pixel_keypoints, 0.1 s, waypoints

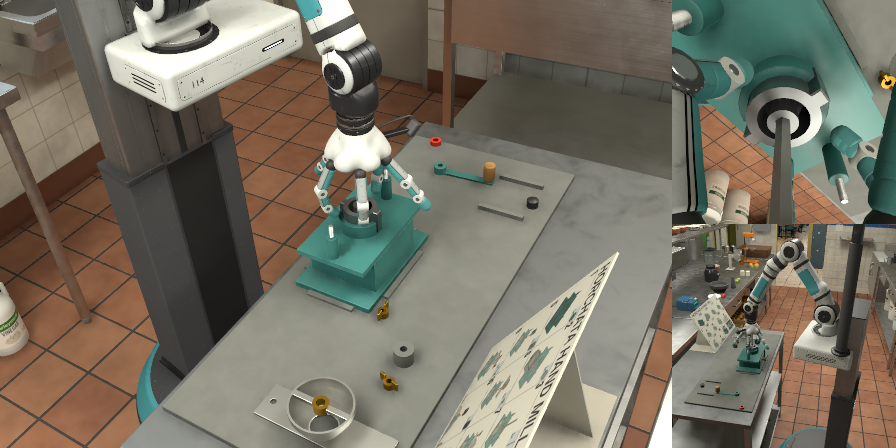R 43 -38 1217, 8 77 63, -54 56 -62, 78, tips 0 -47 147, 104 -34 137, 27 38 146, -28 39 147, -108 -35 134. Base. Camera 883, -8 -78 -63

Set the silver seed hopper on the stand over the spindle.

R520365493542428499505485487t500489500i508497493m508510500r493510500l496499496 B500501500
